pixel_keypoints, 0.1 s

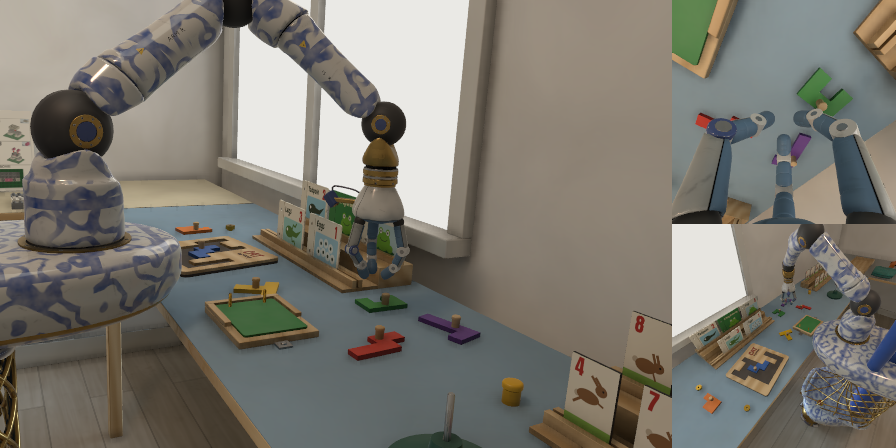R 67 79 1073, -5 98 20, 82 -7 57, 26, tips 0 -21 146, 18 11 147, -18 10 146. Base. Camera 1127, 6 -98 -21

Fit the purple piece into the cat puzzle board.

R578475483563580479582574487t500500500i500500500m500500500 B500500500
